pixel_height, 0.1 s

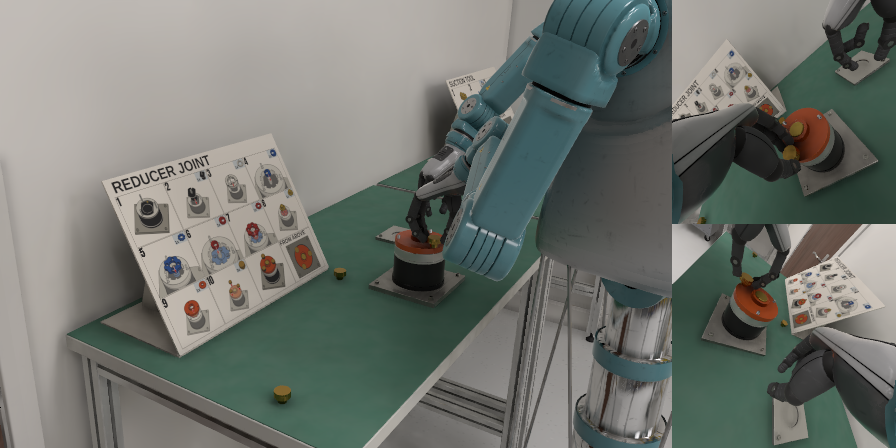R 227 485 1375, 0 100 0, -88 0 -47, 10, tips 16 29 124, 15 65 126, 7 43 74. L 197 468 1180, 1 100 0, 91 0 -42, 23, tips 15 -28 125, 24 -65 125, 6 -65 125. Base. Camera 589, 1 36 93, 100 -3 0

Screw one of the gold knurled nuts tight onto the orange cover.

R435208104500500500501t500499500i500501499m500500500 L434235121499480501497t500499500i500502500m500502500
